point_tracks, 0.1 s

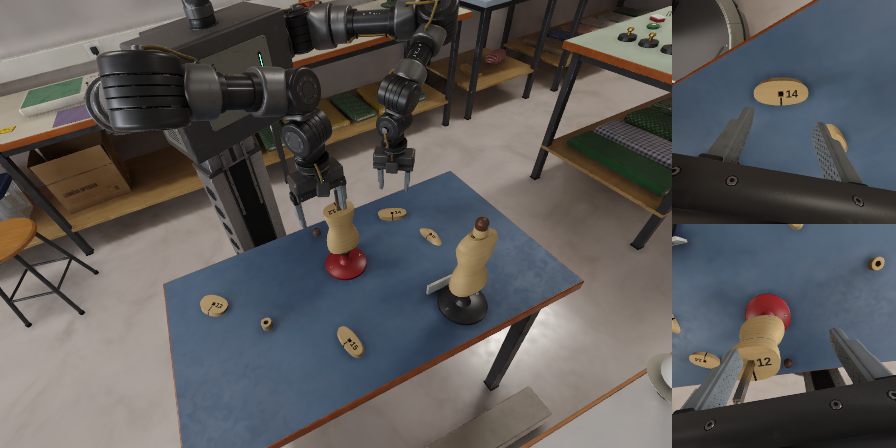R -30 -26 813, 12 70 70, -87 41 -26, 93. L 172 -115 1060, 11 70 71, 96 12 -26, 62. Base. Camera 809, -11 -70 -71
0: (313.5, 169.3, 0.728)
1: (343.4, 201.9, 0.828)
2: (299.7, 221.8, 0.798)
10: (393.2, 150.4, 0.975)
11: (406.9, 185.6, 1.049)
12: (379.2, 183.2, 1.071)
base: (0.000, 0.000, 0.000)

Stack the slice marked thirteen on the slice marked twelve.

0: (294.1, 193.2, 0.710)
1: (322.6, 219.4, 0.821)
2: (284.9, 249.6, 0.768)
10: (393.1, 150.6, 0.974)
11: (406.8, 185.8, 1.048)
12: (379.1, 183.3, 1.070)
